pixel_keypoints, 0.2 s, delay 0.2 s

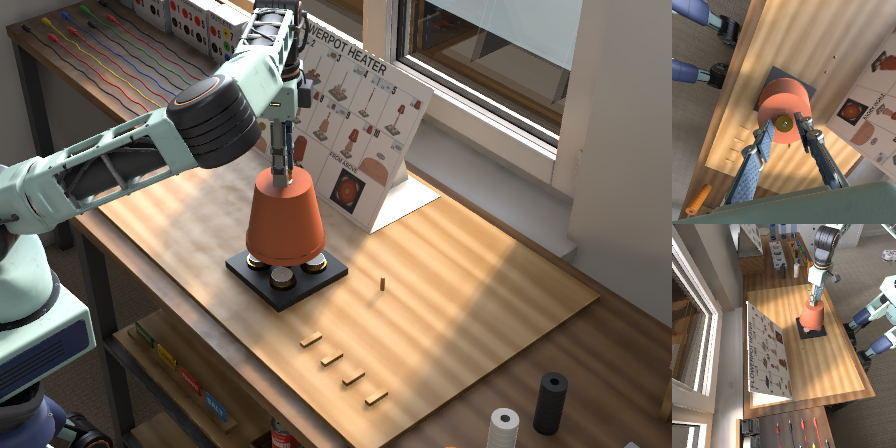R -89 -96 1685, -1 78 62, 13 -62 78, 38. Base. Camera 1217, 0 -78 -62

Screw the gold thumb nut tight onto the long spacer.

R444323500452423506441405495
